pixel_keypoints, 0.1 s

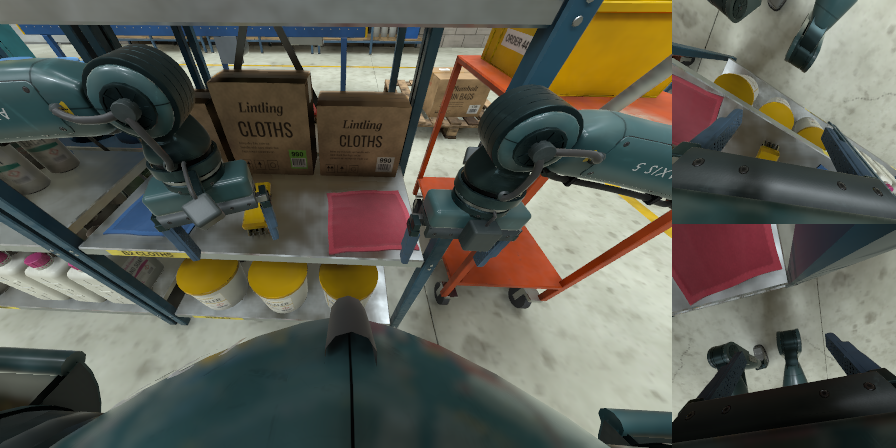R 173 52 362, 0 67 74, 100 3 -3, 110. L -157 26 349, 3 67 74, -95 25 -18, 110. Camera 1005, 0 -67 -74

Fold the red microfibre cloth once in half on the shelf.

R653467489574546492656551491 L387463635381571578450513627
